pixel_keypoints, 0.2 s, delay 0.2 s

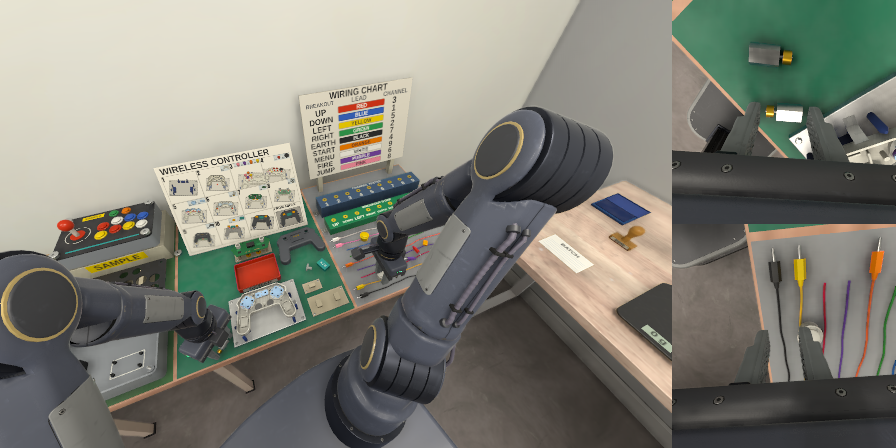R 133 148 731, 0 66 75, -37 -70 61, 28. L -301 317 663, 0 66 75, 32 -71 62, 45. Base. Camera 1528, 0 -66 -75

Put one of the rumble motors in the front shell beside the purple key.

L367654500390664493379692508 B500500500
